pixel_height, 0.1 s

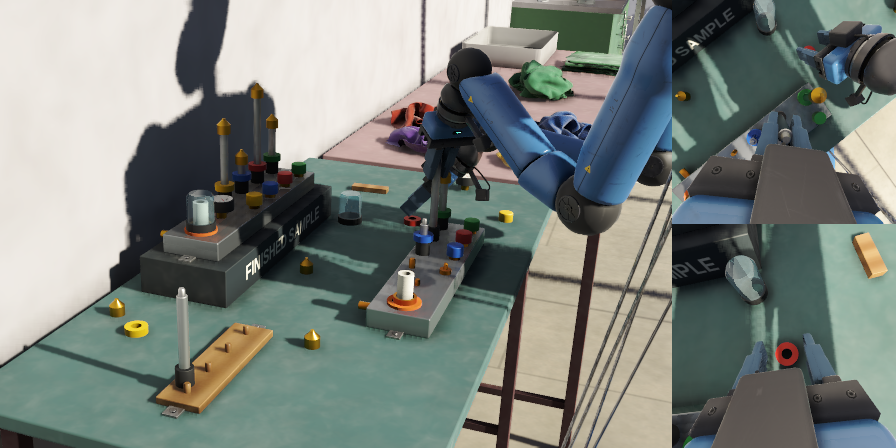R 180 610 1766, -60 76 22, 34 0 94, 53. L 202 479 1583, -15 91 38, 93 0 37, 19. Base. Camera 655, 1 35 94, 100 -3 0

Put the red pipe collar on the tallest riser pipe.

R411203045 L435174166500500500482 B500500500
